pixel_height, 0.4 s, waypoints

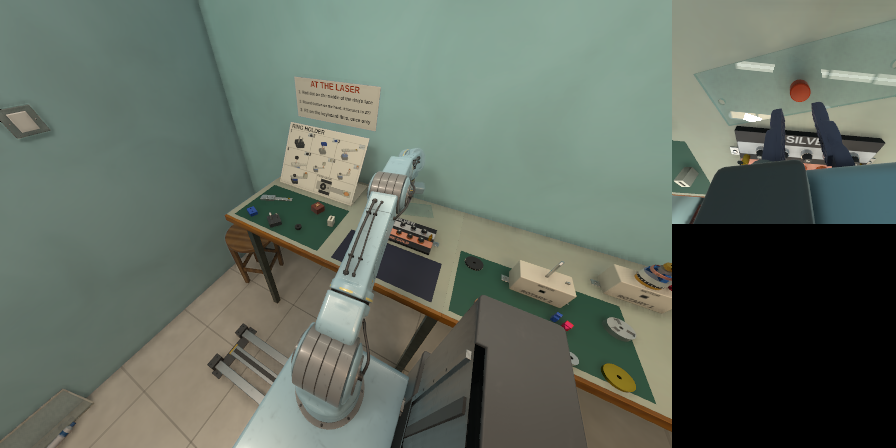R 286 587 796, 2 99 12, 98 0 -21, 28. Base. Camera 647, 0 68 73, 100 0 0

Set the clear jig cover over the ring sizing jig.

R401198053501497500500 B500500500
